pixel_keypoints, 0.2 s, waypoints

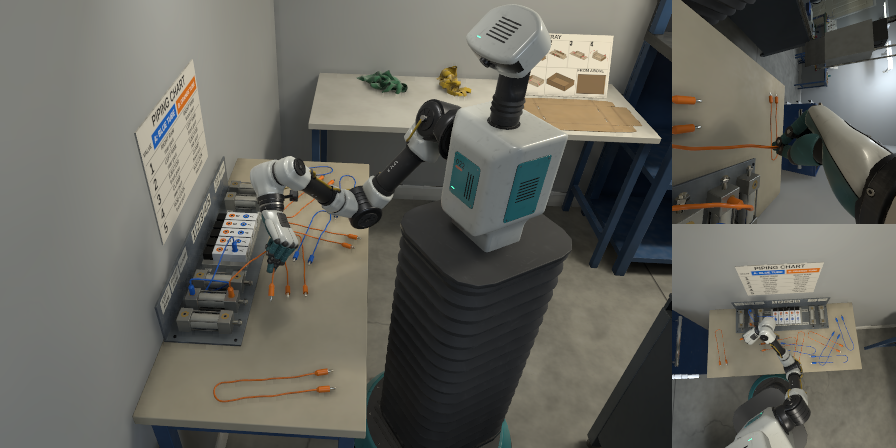R -155 107 1242, -39 91 15, 76 41 -51, 0, tips 14 45 124, 24 45 124, 6 45 63, -10 43 56, -22 42 51. Base. Camera 1864, 2 -79 -61

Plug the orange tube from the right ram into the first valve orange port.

R458524519439591502445595504t503515495i495491496m500500500r500500500l500500500 B500500500
